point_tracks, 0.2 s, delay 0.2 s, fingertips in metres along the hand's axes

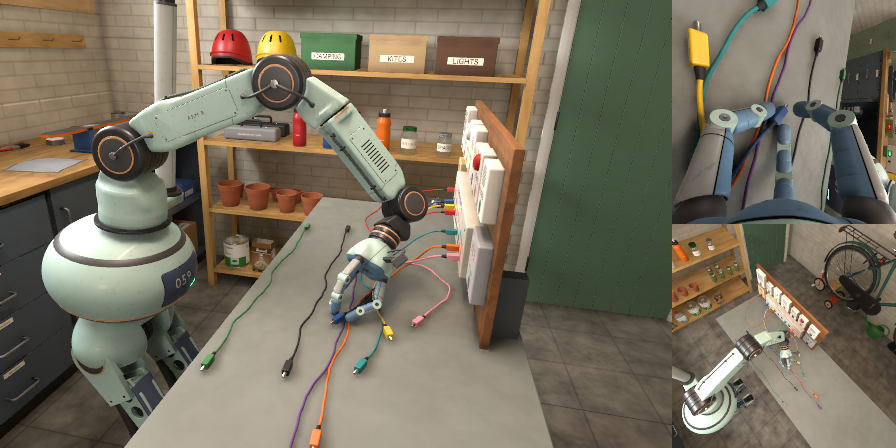R 11 159 841, -52 78 -35, -85 -51 13, 25, tips 0 -20 147, 18 10 147, -18 10 147. Base. Camera 477, 3 -93 -36
0: (372.3, 256.4, 0.883)
1: (351.1, 314.4, 0.838)
2: (330.7, 301.6, 0.844)
3 thumb: (0.000, -0.020, 0.147)
4 index: (0.018, 0.010, 0.147)
5 middle: (-0.018, 0.010, 0.147)
base: (0.000, 0.000, 0.000)

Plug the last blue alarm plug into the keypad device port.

0: (371.8, 258.3, 0.885)
1: (350.4, 316.2, 0.839)
2: (330.0, 303.3, 0.845)
3 thumb: (0.000, -0.021, 0.147)
